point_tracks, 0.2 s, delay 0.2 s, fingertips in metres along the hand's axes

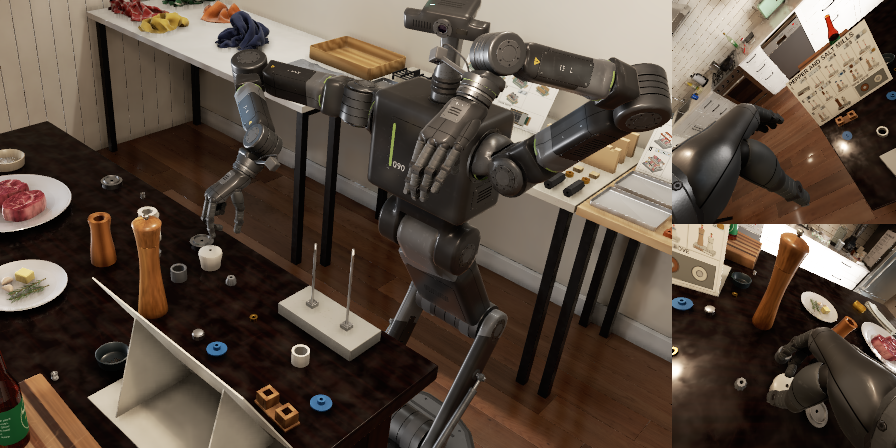R -260 12 1742, -2 95 32, -89 13 -45, 35, tips 15 17 126, 23 80 128, 5 56 117, -10 41 66, -22 39 60. L 162 -76 1230, -7 85 52, 69 -33 64, 96, tips 15 12 123, 21 -106 124, 4 -106 125, -13 -107 122, -28 -104 102. Base. Camera 1056, 7 -85 -52
0: (222.5, 178.7, 1.703)
1: (235.0, 226.6, 1.754)
2: (212.5, 229.7, 1.730)
3 thumb: (0.015, 0.017, 0.126)
4 index: (0.023, 0.080, 0.128)
5 middle: (0.005, 0.056, 0.117)
6 ring: (-0.010, 0.041, 0.066)
7 little: (-0.022, 0.039, 0.060)
10: (442.9, 109.4, 1.168)
11: (453.5, 167.0, 1.267)
12: (410.6, 187.7, 1.193)
13 thumb: (0.015, 0.012, 0.123)
14 index: (0.021, -0.106, 0.124)
15 middle: (0.004, -0.106, 0.125)
16 ring: (-0.013, -0.107, 0.122)
17 little: (-0.028, -0.104, 0.102)
base: (0.000, 0.000, 0.000)

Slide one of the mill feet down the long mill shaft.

0: (222.5, 178.6, 1.703)
1: (242.1, 225.5, 1.762)
2: (205.1, 230.8, 1.722)
3 thumb: (0.015, -0.012, 0.123)
4 index: (0.015, 0.106, 0.124)
5 middle: (0.006, 0.043, 0.075)
7 little: (-0.021, 0.039, 0.060)
10: (443.0, 109.3, 1.168)
11: (453.5, 167.0, 1.267)
12: (410.7, 187.7, 1.193)
